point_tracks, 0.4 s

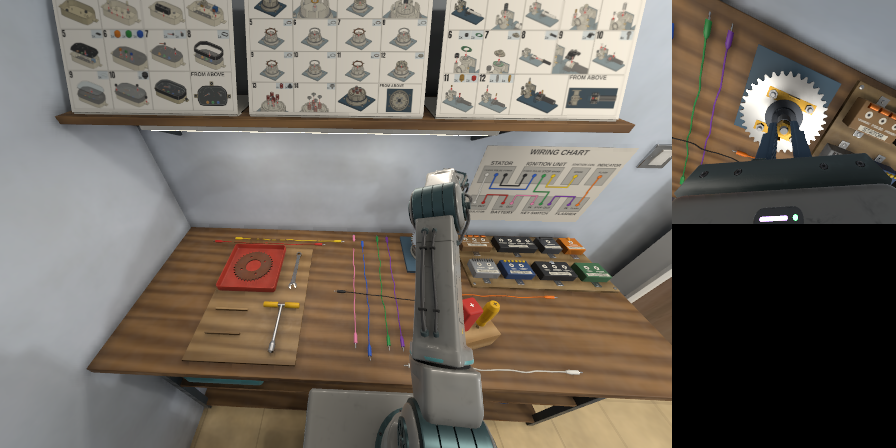R 375 33 918, 0 76 65, 90 -29 33, 18. Base. Head 2 41. Camera 761, 0 -75 -66
0: (442.6, 206.4, 0.839)
1: (429.5, 233.1, 0.912)
2: (437.2, 230.1, 0.924)
base: (0.000, 0.000, 0.000)
head: (0.040, 0.719)

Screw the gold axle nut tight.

0: (442.5, 206.4, 0.840)
1: (428.4, 233.4, 0.910)
2: (438.3, 229.8, 0.925)
